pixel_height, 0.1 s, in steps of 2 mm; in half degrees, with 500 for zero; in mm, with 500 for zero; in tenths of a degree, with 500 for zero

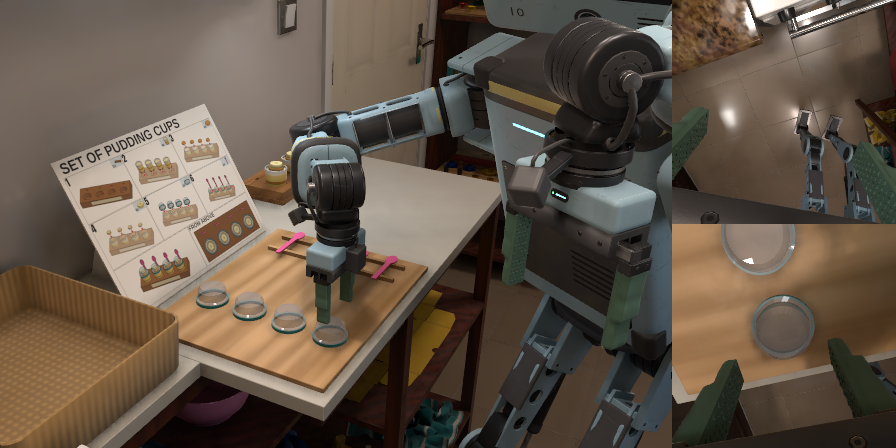R 12 622 1007, 0 100 1, 48 0 88, 66. L 209 335 557, 0 100 0, -51 0 86, 110. Base. Camera 1560, 1 43 90, 100 -2 0

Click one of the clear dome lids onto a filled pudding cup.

R331313459 L560299612 B500500500
